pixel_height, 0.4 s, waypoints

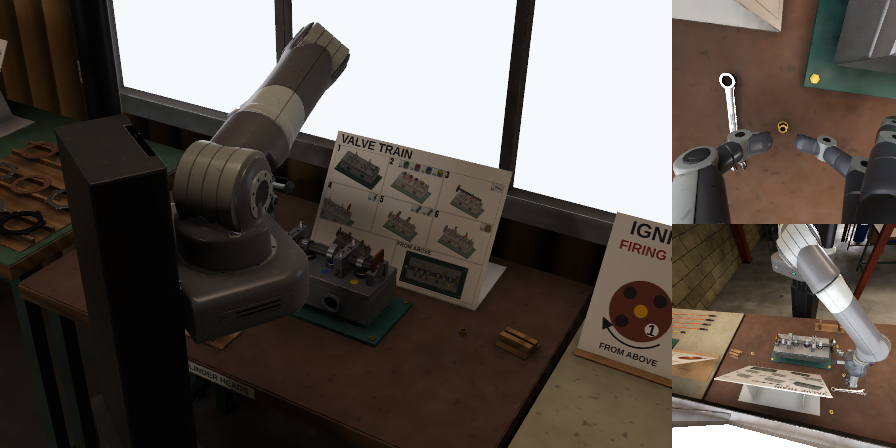R -187 1037 1729, 0 100 0, -45 0 -89, 26, tips 0 -26 158, 30 123 158, 0 23 160, -30 125 157. Base. Camera 1078, 0 51 86, 100 0 0

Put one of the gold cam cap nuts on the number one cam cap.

R255244006501500501499t500500500i500501499m500500500r500500499 B500500500
